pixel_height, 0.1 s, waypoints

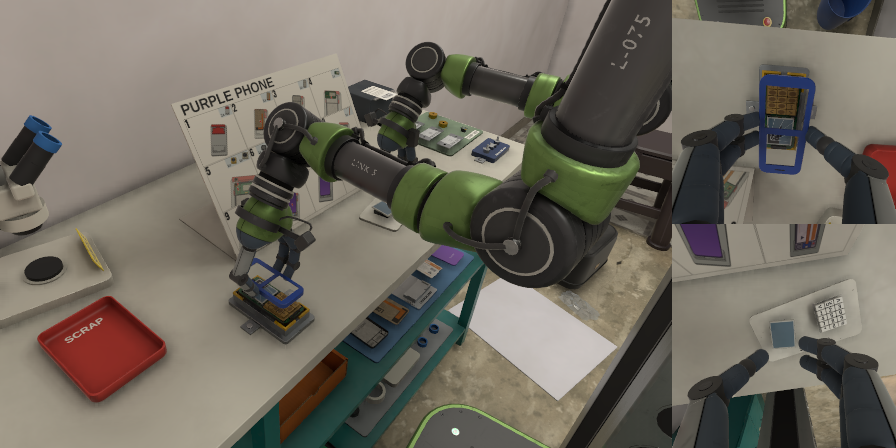R 139 529 855, 0 100 0, 70 0 72, 33, tips 0 -26 145, 12 24 147, -12 24 147. L -80 534 562, 0 100 0, -64 0 -77, 44, tips 0 30 144, 12 -31 146, -12 -31 146. Base. Camera 612, 3 60 80, 100 -5 0

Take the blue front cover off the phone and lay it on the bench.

R389182083500500500499t500500500i500500500m500500500 L231305073500513501485t500457476i500538485m500538485 B500500500
